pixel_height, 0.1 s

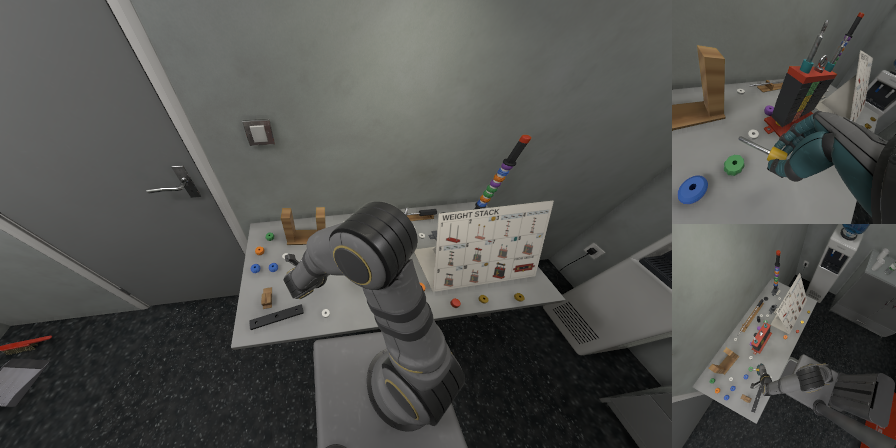R -40 665 382, -21 91 35, 86 0 51, 14, tips 12 26 105, 17 52 105, 3 54 105. Base. Camera 791, 0 75 66, 100 0 0

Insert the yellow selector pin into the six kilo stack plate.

R342269118501514500486t501510497i499493498m500497499 B500500500
